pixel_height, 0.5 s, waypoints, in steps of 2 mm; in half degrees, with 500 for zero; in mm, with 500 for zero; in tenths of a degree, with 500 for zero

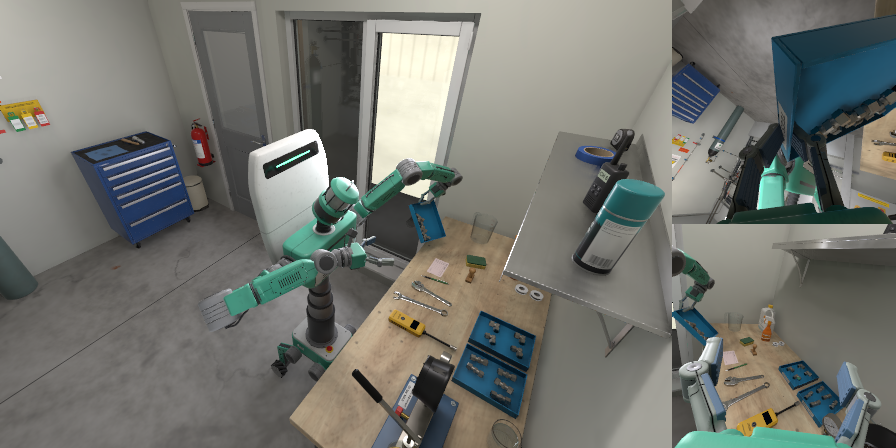R 162 680 797, 94 7 34, 34 -6 -94, 116. L 482 913 1481, -68 73 -4, 53 46 -71, 4. Base. Camera 2036, 0 58 81, 100 0 0

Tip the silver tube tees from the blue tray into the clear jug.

R383249678500500500500 L417208552467483509496 B501501500
